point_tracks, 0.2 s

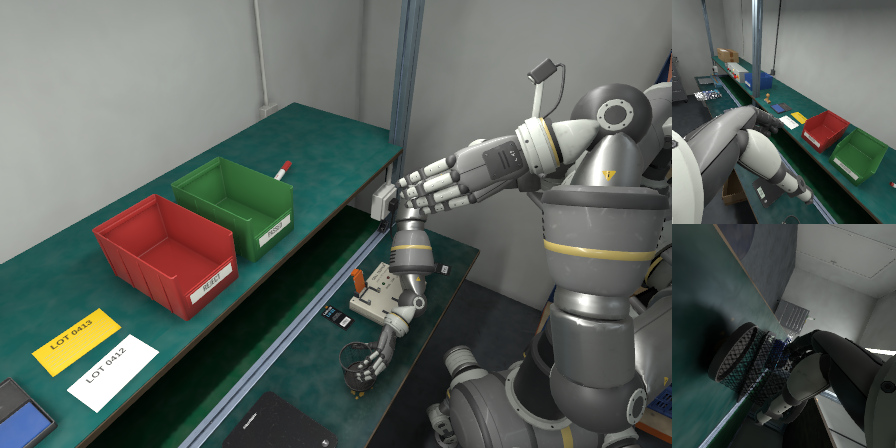R 55 340 1033, -91 40 15, 15 63 -77, 77, tips 13 -8 104, 18 82 105, 3 81 105, -11 81 102, -23 75 92. L 127 -66 556, -46 11 88, 80 -38 47, 81, tips 13 10 103, 18 -89 104, 3 -89 105, -11 -90 102, -24 -88 86. Camera 1006, 1 -77 -64
0: (402.9, 344.4, 1.015)
1: (353.8, 344.8, 1.071)
2: (361.2, 379.7, 0.996)
3: (0.013, -0.008, 0.104)
4: (0.018, 0.082, 0.105)
5: (0.003, 0.081, 0.105)
6: (-0.011, 0.081, 0.102)
7: (-0.023, 0.075, 0.092)
10: (505.4, 148.6, 0.450)
11: (456.5, 161.4, 0.579)
12: (403.4, 185.8, 0.532)
13: (0.013, 0.010, 0.103)
14: (0.018, -0.089, 0.104)
15: (0.003, -0.089, 0.105)
16: (-0.011, -0.090, 0.102)
17: (-0.024, -0.088, 0.086)

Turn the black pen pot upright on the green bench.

0: (404.5, 350.6, 1.027)
1: (354.5, 349.5, 1.068)
2: (360.5, 379.4, 1.005)
3: (0.012, 0.005, 0.107)
4: (0.017, 0.072, 0.106)
5: (0.003, 0.077, 0.105)
6: (-0.010, 0.078, 0.102)
10: (505.6, 148.6, 0.450)
11: (456.6, 161.4, 0.579)
12: (403.5, 185.8, 0.532)
